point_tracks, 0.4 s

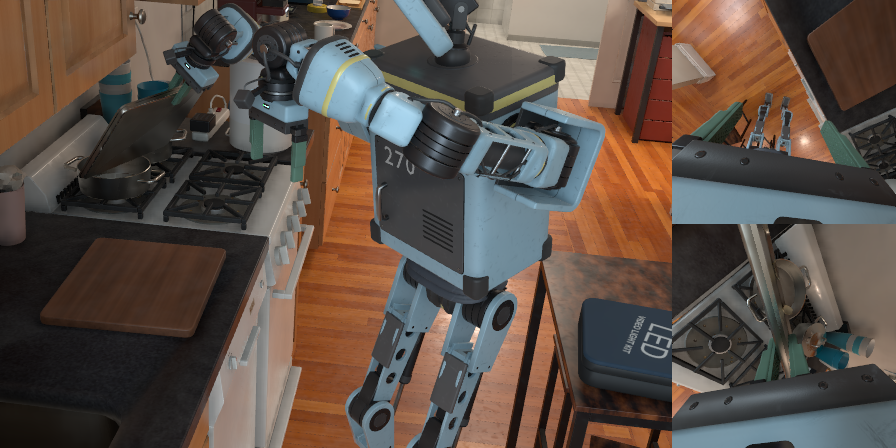R -373 -294 1927, -55 58 60, -67 -73 9, 14. L -104 -106 1456, -6 90 43, -62 -38 69, 110. Camera 876, 6 -90 -43
0: (196.1, 58.6, 1.855)
1: (177.6, 100.3, 1.926)
2: (168.0, 89.8, 1.929)
10: (277.6, 95.3, 1.404)
11: (254.5, 150.1, 1.501)
12: (297.4, 174.5, 1.412)

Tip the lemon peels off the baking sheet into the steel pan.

0: (172.2, 34.4, 1.889)
1: (160.8, 81.5, 1.951)
2: (153.9, 77.2, 1.953)
10: (277.6, 95.3, 1.404)
11: (254.5, 150.1, 1.501)
12: (297.5, 174.5, 1.412)
